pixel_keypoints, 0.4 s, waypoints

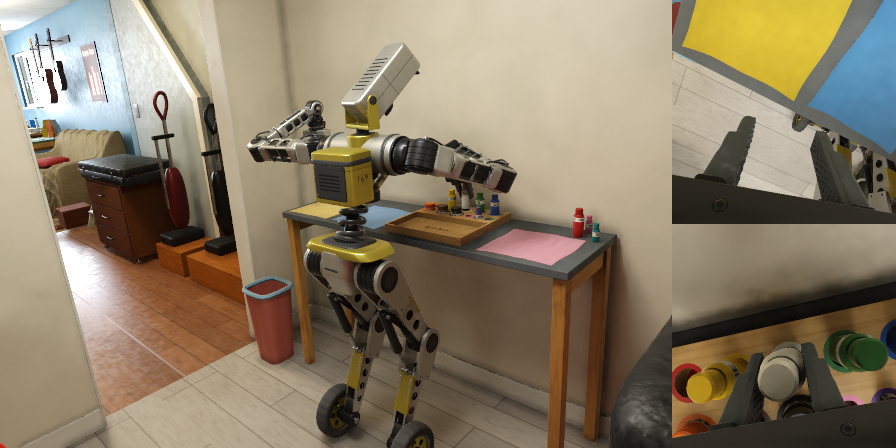R 506 -114 1960, 38 75 54, 69 15 -71, 31. L -71 -277 2127, 9 95 29, 85 8 -51, 50. Base. Camera 598, -9 -95 -29

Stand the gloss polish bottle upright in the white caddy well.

R620421500624457498633459502 L480358500 B499500500
